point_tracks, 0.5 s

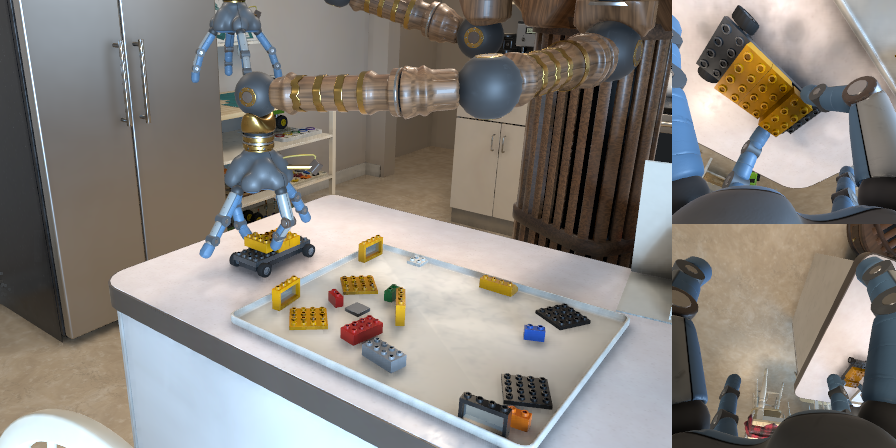R -258 -391 1649, -1 94 35, 37 33 -87, 195, tips 0 -110 179, 109 0 179, 0 109 179, -109 0 179. L -150 26 1258, -2 94 35, 77 23 -59, 60, tips 0 40 179, 132 0 168, 0 -40 179, -138 0 164. Base. Camera 1439, 1 -94 -35
0: (234.4, 25.7, 1.608)
1: (227.7, 69.0, 1.743)
2: (246.6, 78.9, 1.555)
3: (0.000, -0.110, 0.179)
4: (0.109, 0.000, 0.179)
5: (0.000, 0.109, 0.179)
6: (-0.109, 0.000, 0.179)
10: (258.4, 177.9, 1.216)
11: (274.2, 240.8, 1.234)
12: (246.2, 230.9, 1.282)
13: (0.000, 0.040, 0.179)
14: (0.132, 0.000, 0.168)
15: (0.000, -0.040, 0.179)
16: (-0.138, 0.000, 0.164)
base: (0.000, 0.000, 0.000)

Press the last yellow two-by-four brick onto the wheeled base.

0: (234.4, 25.6, 1.608)
1: (227.8, 69.0, 1.743)
2: (246.7, 78.8, 1.555)
10: (259.0, 179.9, 1.218)
11: (272.1, 241.7, 1.241)
12: (249.2, 233.6, 1.280)
13: (0.000, 0.037, 0.178)
14: (0.133, 0.000, 0.168)
15: (0.000, -0.036, 0.178)
16: (-0.139, 0.000, 0.164)
